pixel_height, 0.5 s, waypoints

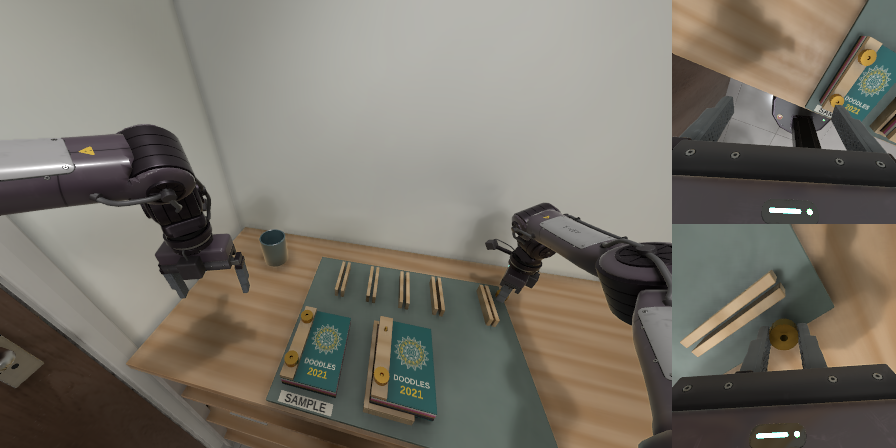R 504 611 461, 0 100 1, 68 0 73, 30. L -244 396 313, 0 100 0, 99 0 11, 110. Base. Camera 659, 0 60 80, 100 0 0

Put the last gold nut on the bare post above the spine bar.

R473291121500444500494 L213287263 B500500500
